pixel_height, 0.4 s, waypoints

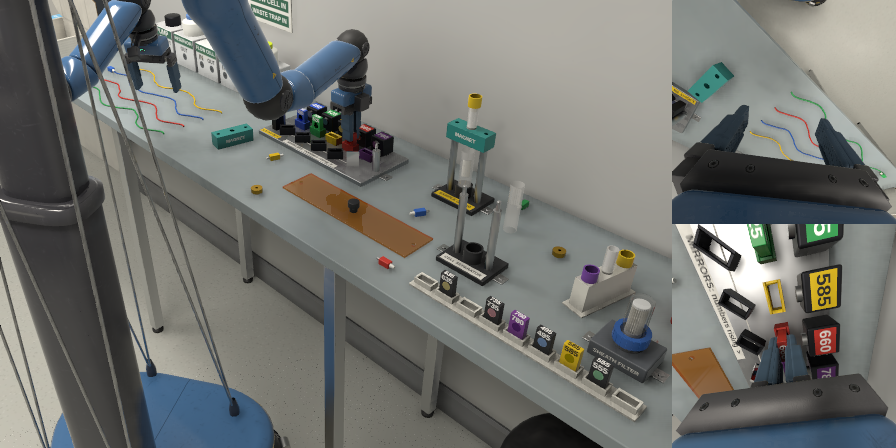R 40 766 1521, 0 100 0, 72 0 69, 11. L -441 672 1601, 7 99 13, -97 4 24, 94. Base. Camera 824, 0 56 83, 100 0 0

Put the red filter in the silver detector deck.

R350133058499500500513 L156084152 B500500500
